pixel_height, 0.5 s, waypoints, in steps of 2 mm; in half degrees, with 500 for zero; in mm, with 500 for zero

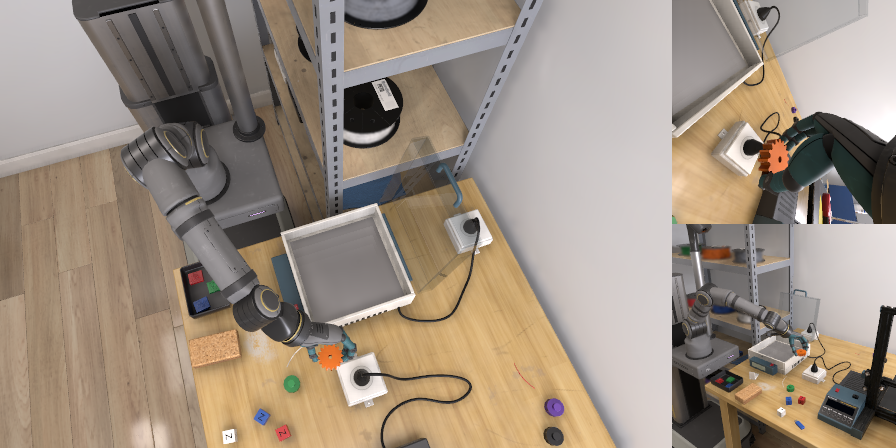R -18 923 136, 10 91 -41, 99 -5 13, 45, tips 13 8 105, 17 65 106, 3 66 105. Camera 1821, -1 91 41, 100 1 0

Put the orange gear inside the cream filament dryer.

R329297426501463500485t501515499i500490499m500496499
